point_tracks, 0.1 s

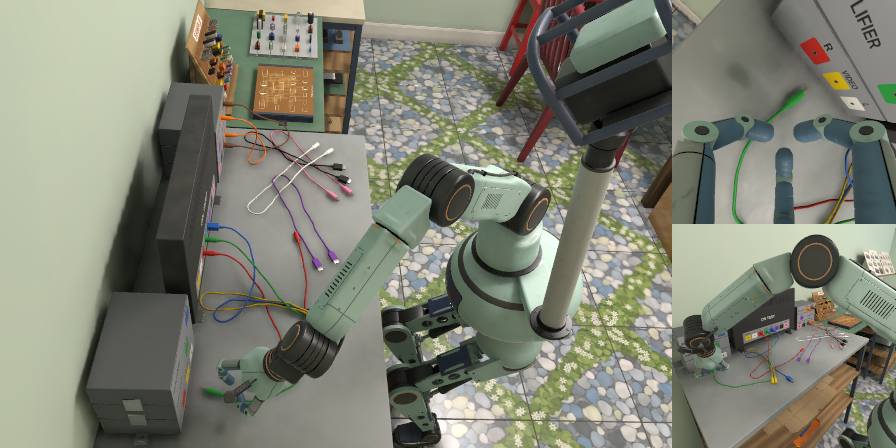R -192 315 1164, -58 43 69, -15 -89 43, 23, tips 0 -19 133, 16 9 133, -17 10 133. Base. Camera 1123, 9 -68 -73
0: (267.0, 369.3, 1.081)
1: (236.6, 396.9, 1.155)
2: (234.8, 374.8, 1.173)
3: (0.000, -0.019, 0.133)
4: (0.016, 0.009, 0.133)
5: (-0.017, 0.010, 0.133)
base: (0.000, 0.000, 0.000)

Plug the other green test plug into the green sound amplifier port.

0: (264.7, 369.5, 1.084)
1: (234.5, 397.1, 1.157)
2: (232.7, 375.0, 1.175)
3: (0.000, -0.020, 0.133)
4: (0.016, 0.010, 0.133)
5: (-0.017, 0.010, 0.132)
